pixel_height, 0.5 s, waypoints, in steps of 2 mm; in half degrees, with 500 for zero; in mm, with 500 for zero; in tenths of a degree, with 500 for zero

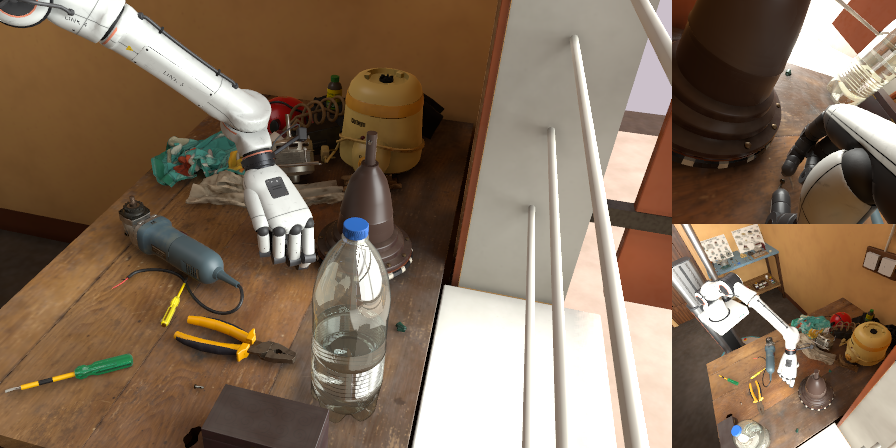R -66 749 964, 0 100 -1, 52 -1 -85, 8, tips 24 46 155, 25 87 157, 9 62 105, -14 57 94, -31 55 85. Base. Camera 1511, 2 56 83, 100 -3 0

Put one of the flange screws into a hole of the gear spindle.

R289263378500500500501t500500500i500500500m500500500r500500500l500500500 B500500500
